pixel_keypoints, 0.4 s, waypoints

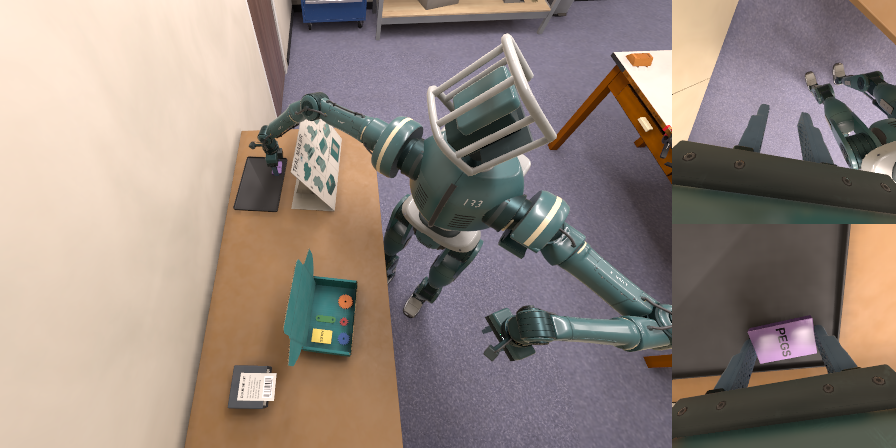R -280 -269 1416, 3 47 88, -4 -88 47, 69. L 426 314 815, 3 47 88, -34 -83 45, 36. Base. Camera 1135, -3 -47 -88

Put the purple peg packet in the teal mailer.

R429365424435404432436385429 L676660500 B500500500
